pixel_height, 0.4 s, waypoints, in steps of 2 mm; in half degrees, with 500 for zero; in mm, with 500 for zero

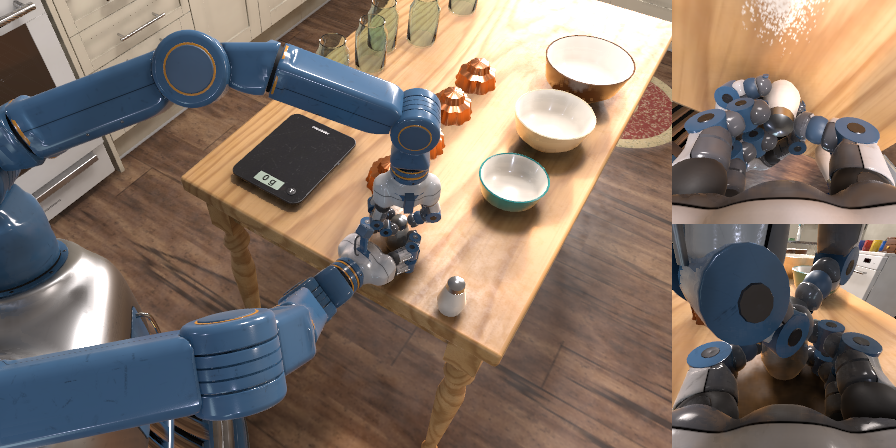R 100 775 599, 69 11 72, 72 0 -69, 36, tips 0 -30 116, 16 27 117, -16 31 117. L 108 732 602, 0 100 0, 100 0 0, 17, tips 0 20 107, 15 -21 109, -19 -18 109. Camera 1564, -1 78 63, 100 1 0

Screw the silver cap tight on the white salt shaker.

R395235395500500500485t500519491i499487495m502482493 L402210427500499500532t500517501i500480500m503478499
